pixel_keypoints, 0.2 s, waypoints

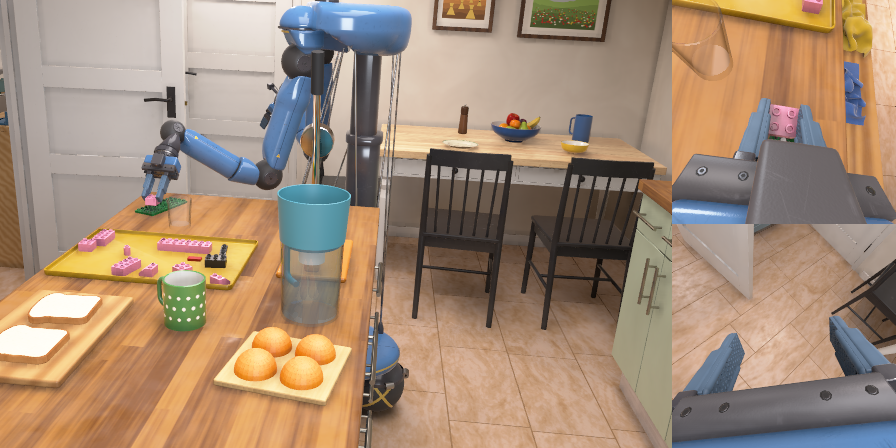R -277 -446 2878, -39 42 82, 63 -52 57, 94. L -514 -79 1877, -14 86 -49, -99 -9 12, 30. Base. Camera 599, 5 -95 -32

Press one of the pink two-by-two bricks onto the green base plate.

R444320500 L339402524321450525328452526 B500500500
